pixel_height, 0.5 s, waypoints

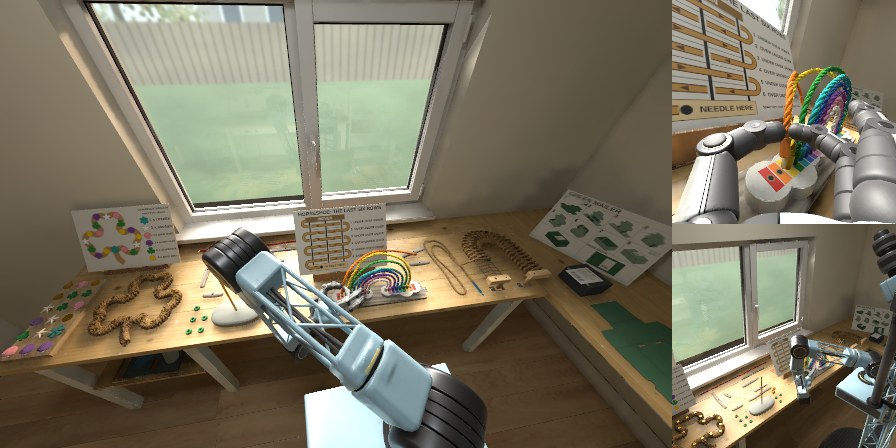R 27 810 553, 61 -15 78, 76 -17 -62, 2, tips 0 -10 159, 30 93 177, 0 15 162, -30 93 177. Base. Camera 905, 0 65 76, 100 0 0

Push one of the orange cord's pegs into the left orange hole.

R341285089501501499498t500508494i500501499m500485491r500501500 B500500500
